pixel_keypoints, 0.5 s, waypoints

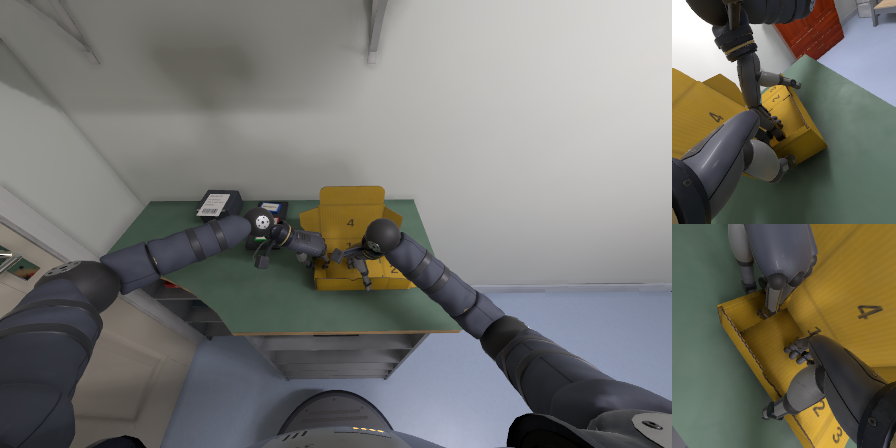R 67 150 654, 12 86 50, -39 -43 81, 89, tips 15 -6 124, 20 101 125, 4 96 125, -12 93 122, -27 93 108. L -52 124 662, 16 67 72, -99 12 11, 5, tips 17 -33 123, 18 -62 124, 6 -45 63, -10 -43 56, -22 -41 51. Base. Head -2 47. Camera 1462, 0 -68 -73

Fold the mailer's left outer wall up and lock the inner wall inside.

R518530521531597515516567507t500501500i501498501m500499500l500502500 L473530527477567523489565522t500502500i501498500m500500501r500500500l500500500 B500500500
